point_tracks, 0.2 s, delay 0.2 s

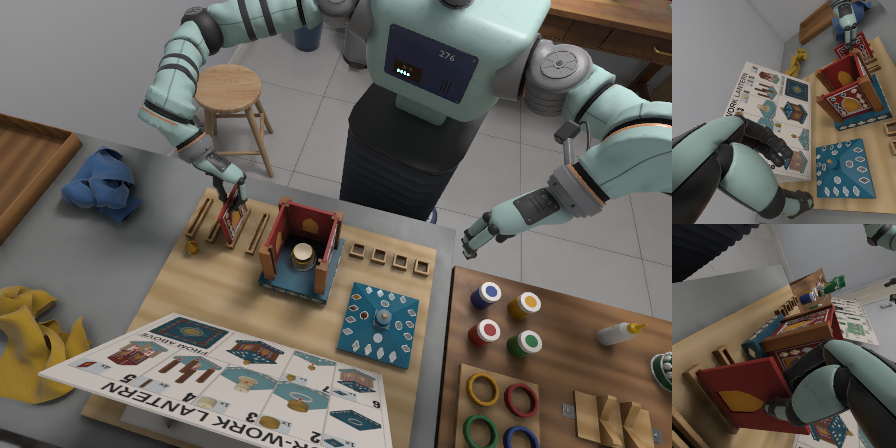R -211 -42 730, -12 76 64, 97 24 -9, 3, tips 12 31 105, 18 46 105, 3 47 106. L 211 25 511, -7 50 86, 94 -26 23, 39, tips 12 -14 105, 18 -65 106, 3 -65 106. Base. Camera 1543, 7 -50 -87
0: (225.9, 149.1, 0.654)
1: (224.5, 200.9, 0.731)
2: (235.3, 203.5, 0.729)
3: (0.012, 0.031, 0.105)
4: (0.018, 0.046, 0.105)
5: (0.003, 0.047, 0.106)
10: (531.2, 191.6, 0.407)
11: (502.6, 234.9, 0.517)
12: (467.3, 246.4, 0.504)
13: (0.012, -0.014, 0.105)
14: (0.018, -0.065, 0.106)
15: (0.003, -0.065, 0.106)
base: (0.000, 0.000, 0.000)

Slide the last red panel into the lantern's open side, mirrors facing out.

0: (224.5, 144.2, 0.642)
1: (224.0, 197.5, 0.720)
2: (233.5, 199.8, 0.718)
3: (0.013, 0.035, 0.103)
4: (0.018, 0.044, 0.104)
5: (0.003, 0.046, 0.105)
10: (531.4, 191.4, 0.407)
11: (502.7, 234.8, 0.517)
12: (467.3, 246.2, 0.504)
13: (0.012, -0.013, 0.105)
